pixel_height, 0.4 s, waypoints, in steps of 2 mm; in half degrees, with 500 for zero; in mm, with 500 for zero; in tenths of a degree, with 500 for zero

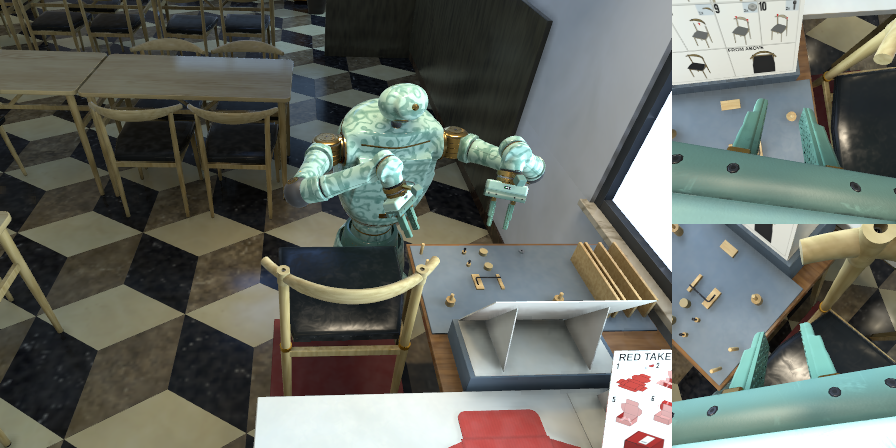R 268 901 1052, 44 85 -30, -56 0 -83, 35. L 511 859 1045, -15 84 -51, -96 0 28, 35. Base. Camera 1976, 3 65 76, 100 -5 0

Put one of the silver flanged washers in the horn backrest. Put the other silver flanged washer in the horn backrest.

R411229538500500500500 L497222559500500500500 B486608558
